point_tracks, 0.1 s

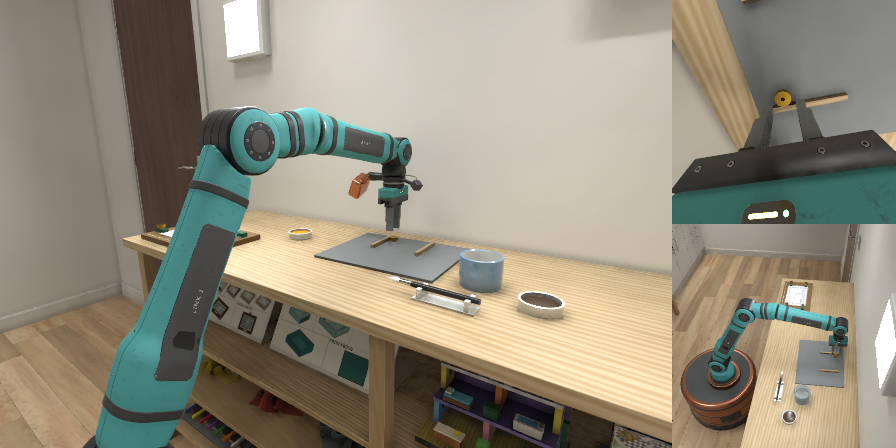R 176 5 1176, 1 97 23, -57 20 -80, 34. Base. Camera 1180, -2 -97 -23
0: (392.8, 185.8, 1.148)
1: (395.9, 222.8, 1.198)
2: (388.0, 226.3, 1.155)
base: (0.000, 0.000, 0.000)

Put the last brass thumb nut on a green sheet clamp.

0: (393.7, 187.3, 1.149)
1: (396.9, 224.3, 1.198)
2: (389.3, 227.8, 1.155)
